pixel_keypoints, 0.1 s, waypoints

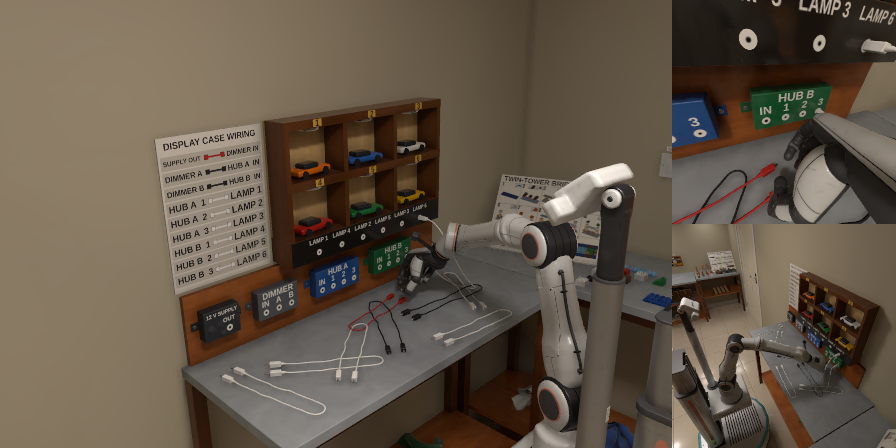R 209 212 1918, -46 85 24, -7 -30 95, 17, tips 24 39 155, 24 94 157, 9 61 106, -14 57 93, -30 56 85. Base. Camera 835, -4 -95 -31

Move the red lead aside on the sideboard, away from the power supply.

R575556503558607500556598505t500500502i500500500m500500500r500500500l500500499 B500500500
